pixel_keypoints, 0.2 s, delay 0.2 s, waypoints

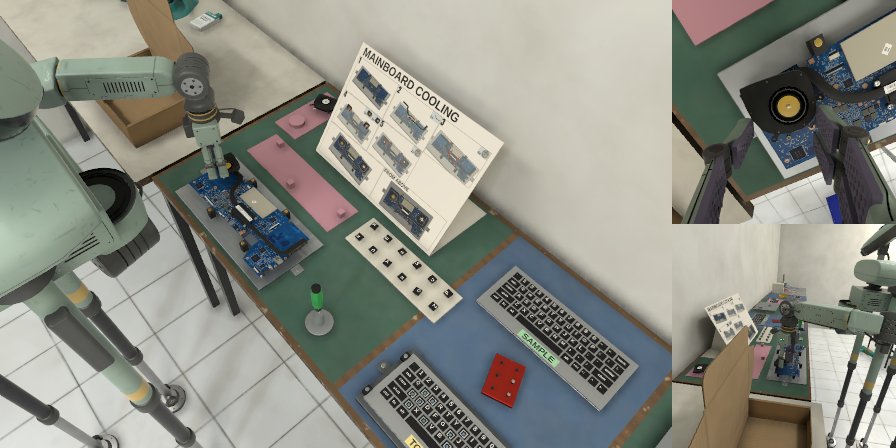R -283 -148 1213, 1 60 80, 22 78 -58, 56. Base. Camera 974, 0 -59 -81

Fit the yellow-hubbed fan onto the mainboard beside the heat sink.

R366366506373407503380436508 B500500500
